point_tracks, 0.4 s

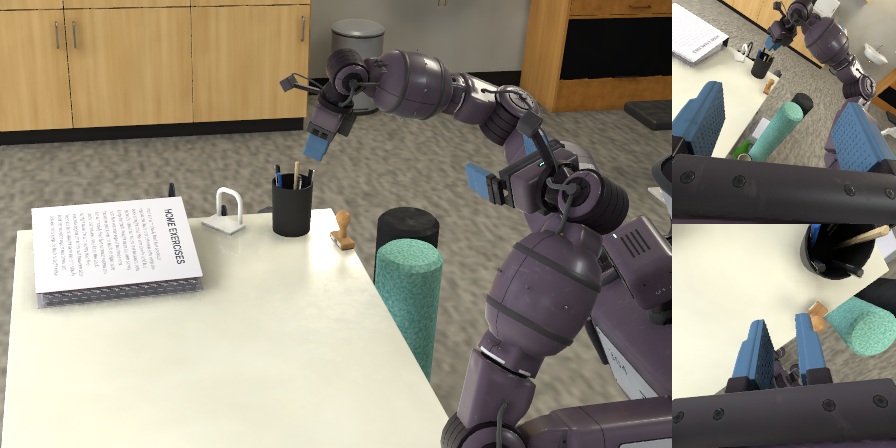R -38 -146 1896, -34 77 53, 25 -47 85, 22. L 236 -87 1371, -51 -35 79, 83 -45 34, 94. Camera 950, 4 -89 -45
0: (336.5, 95.4, 1.832)
1: (312.3, 152.0, 1.878)
2: (318.1, 143.2, 1.913)
10: (562.6, 187.8, 1.276)
11: (534.0, 143.7, 1.390)
12: (471.5, 178.2, 1.351)

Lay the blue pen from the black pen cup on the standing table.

0: (317.7, 109.3, 1.884)
1: (291.6, 160.2, 1.940)
2: (299.4, 150.8, 1.973)
10: (562.2, 188.0, 1.276)
11: (533.7, 143.7, 1.390)
12: (471.1, 178.4, 1.351)
